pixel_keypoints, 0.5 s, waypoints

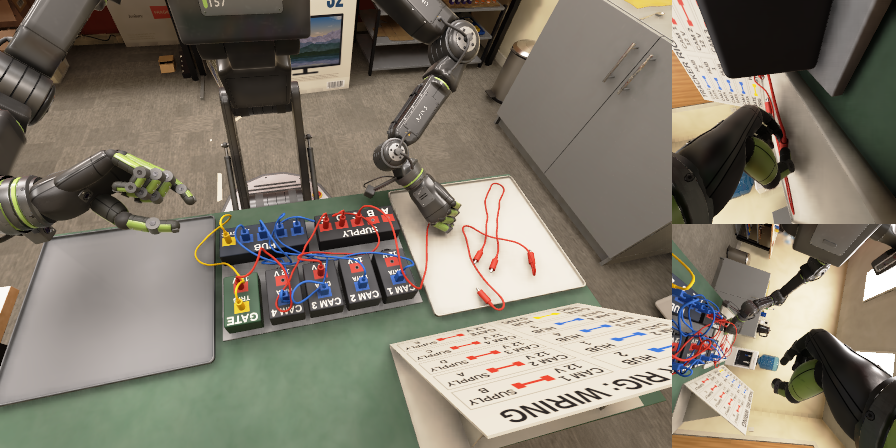R -208 -17 414, 90 41 15, 34 -87 35, 13, tips 15 27 124, 15 67 125, 6 43 74, -10 41 66, -22 39 59. L 279 -17 778, 74 22 63, -22 -81 54, 2, tips 17 -34 106, 18 -58 108, 7 -44 65, -9 -41 57, -21 -41 53. Base. Camera 625, 5 -56 -82

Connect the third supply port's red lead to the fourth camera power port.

R249420500336493502347465498t500500500i500500500m500500500r500500500l500500500 L585467493611483491614490496t501493497i501509496m500499498r499498498l500499499 B500500500
